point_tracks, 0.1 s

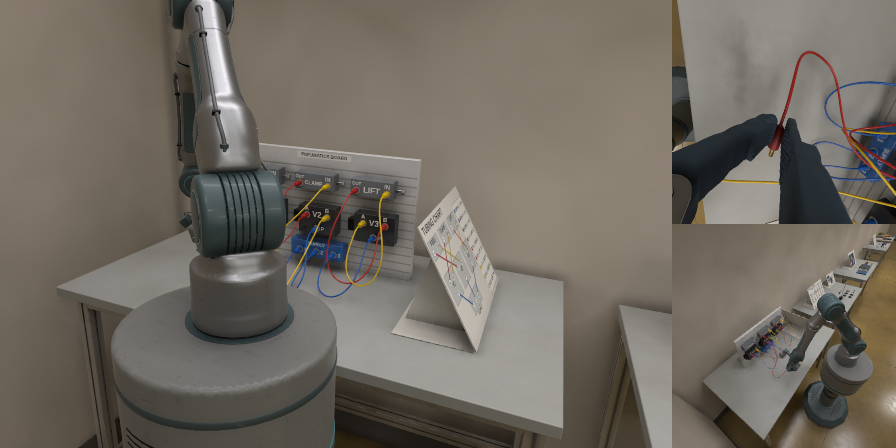R -270 101 1236, 14 82 55, 51 -54 67, 11. Base. Camera 593, 3 -95 -31
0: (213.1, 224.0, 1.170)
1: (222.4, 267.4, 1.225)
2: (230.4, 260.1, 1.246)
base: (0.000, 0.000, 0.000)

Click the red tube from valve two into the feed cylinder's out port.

0: (213.0, 222.3, 1.168)
1: (222.6, 265.4, 1.225)
2: (229.9, 258.8, 1.244)
